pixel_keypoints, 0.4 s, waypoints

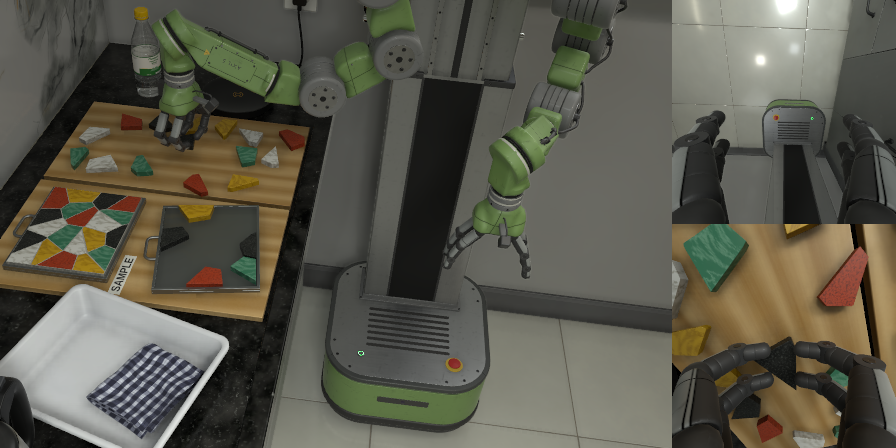R -325 -176 1564, -7 75 66, -46 57 -69, 22, tips 18 -20 130, 18 18 131, -18 19 131, -18 -19 131. L 288 71 1390, -7 75 66, -99 -12 3, 126, tips 18 74 147, 18 -74 147, -18 -74 147, -18 74 147. Base. Camera 978, 7 -75 -66

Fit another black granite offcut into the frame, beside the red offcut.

R340347442346415443343427448t500501499i500496498m500494497r500507497 L662483500611547500686561500 B500500500
